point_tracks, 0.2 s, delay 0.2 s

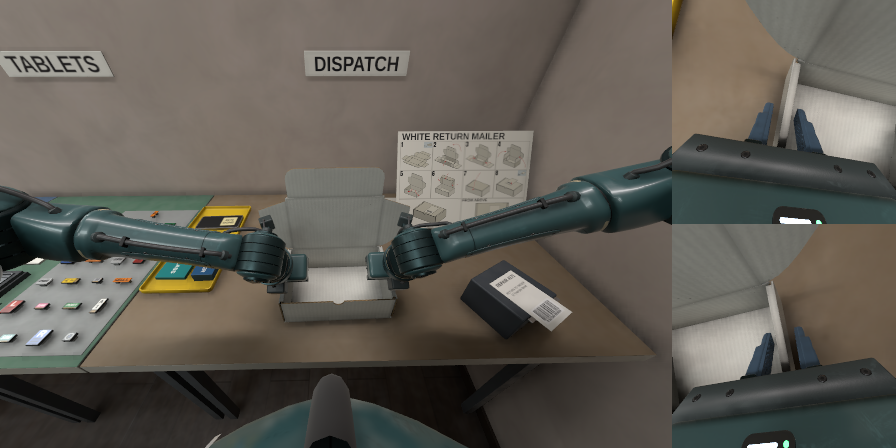R 115 115 528, -2 35 94, 100 -2 3, 30. L -112 120 521, -2 35 94, 100 -3 3, 30. Base. Head -1 38. Camera 1285, 0 -79 -62
0: (398.3, 262.5, 0.415)
1: (373.2, 272.4, 0.527)
2: (394.2, 271.7, 0.528)
10: (274.8, 266.0, 0.408)
11: (297.8, 274.4, 0.521)
12: (276.0, 275.1, 0.520)
base: (0.000, 0.000, 0.000)
head: (-0.017, 0.663)

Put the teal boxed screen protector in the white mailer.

0: (420.1, 247.3, 0.361)
1: (385.6, 259.2, 0.472)
2: (394.1, 257.2, 0.476)
10: (244.5, 250.0, 0.352)
11: (289.3, 262.9, 0.466)
12: (241.1, 264.3, 0.463)
